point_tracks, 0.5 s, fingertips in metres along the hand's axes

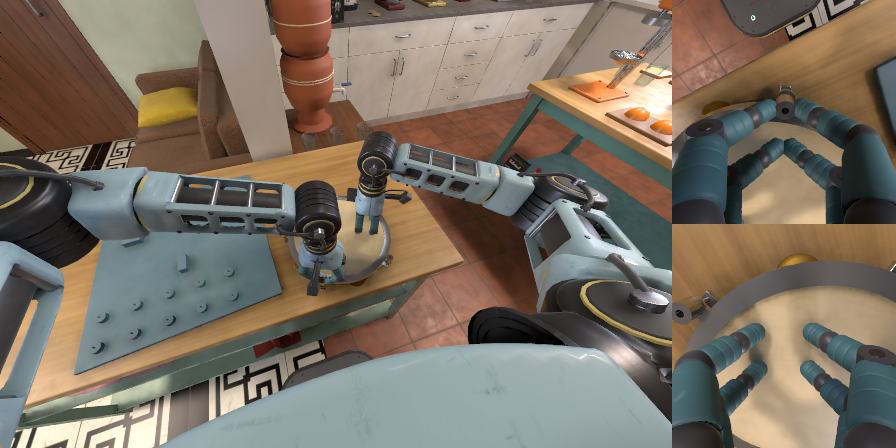R 78 -2 603, 0 58 82, -10 81 -57, 29, tips 19 -23 131, 19 23 131, -19 22 131, -19 -23 131. L -27 109 509, 1 58 82, -99 -11 8, 10, tips 19 14 131, 19 -12 130, -19 -6 129, -19 6 128. Base. Head -18 54. Camera 548, 0 -58 -81
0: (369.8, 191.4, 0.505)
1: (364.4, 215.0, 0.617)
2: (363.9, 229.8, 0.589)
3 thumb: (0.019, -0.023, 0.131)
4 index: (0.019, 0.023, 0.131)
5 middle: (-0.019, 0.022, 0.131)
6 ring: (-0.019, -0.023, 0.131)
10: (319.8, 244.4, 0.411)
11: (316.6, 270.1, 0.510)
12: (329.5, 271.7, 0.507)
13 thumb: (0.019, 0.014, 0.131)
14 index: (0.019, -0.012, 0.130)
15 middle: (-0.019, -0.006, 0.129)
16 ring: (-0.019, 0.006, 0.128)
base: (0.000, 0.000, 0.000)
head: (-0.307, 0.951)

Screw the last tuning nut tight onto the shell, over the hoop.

0: (369.7, 192.8, 0.509)
1: (364.4, 215.8, 0.622)
2: (363.9, 231.1, 0.592)
4 index: (0.019, 0.024, 0.132)
5 middle: (-0.019, 0.024, 0.132)
6 ring: (-0.019, -0.023, 0.132)
10: (319.0, 244.0, 0.412)
11: (318.0, 270.0, 0.510)
12: (326.7, 271.1, 0.509)
13 thumb: (0.019, 0.004, 0.127)
14 index: (0.016, 0.001, 0.124)
15 middle: (-0.019, 0.003, 0.124)
16 ring: (-0.019, -0.002, 0.124)
